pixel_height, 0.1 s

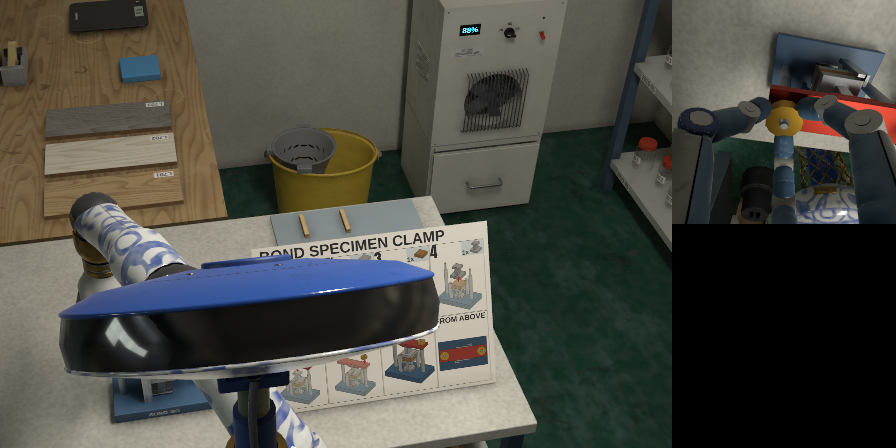R -346 1187 1131, -2 100 1, 99 2 -15, 26, tips 0 -20 146, 17 11 147, -19 11 146. Base. Camera 1362, 1 64 77, 100 -2 0

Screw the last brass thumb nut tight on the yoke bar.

R112331176500556501499t500499500i501500500m499500500 B500500500
